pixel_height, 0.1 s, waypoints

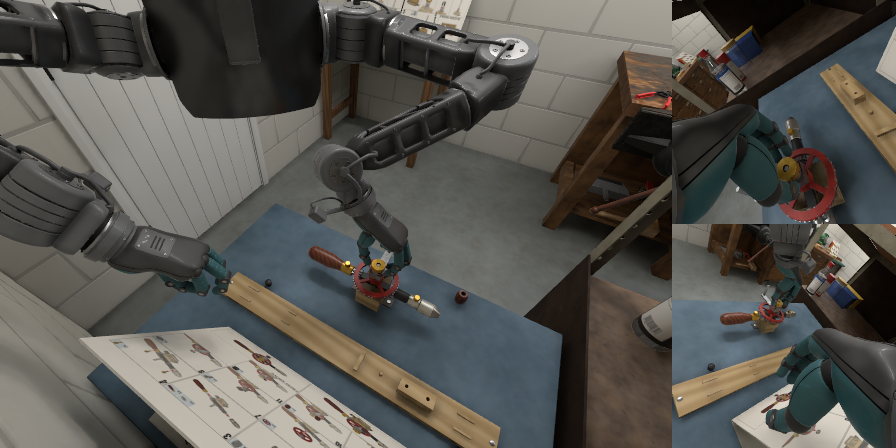R -217 422 256, 0 100 0, 100 0 5, 42, tips 15 18 124, 23 76 125, 6 76 125, -10 40 66. L 92 496 349, -1 100 -1, -92 -1 39, 31, tips 15 -24 124, 24 -70 125, 6 -70 125, -10 -40 66. Base. Camera 614, 1 73 68, 100 -1 0

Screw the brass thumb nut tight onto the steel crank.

R198283192500500500501t500500500i500500500m501500500r500501500 L378263119502459499492t500496500i500503500m500503500r500500499
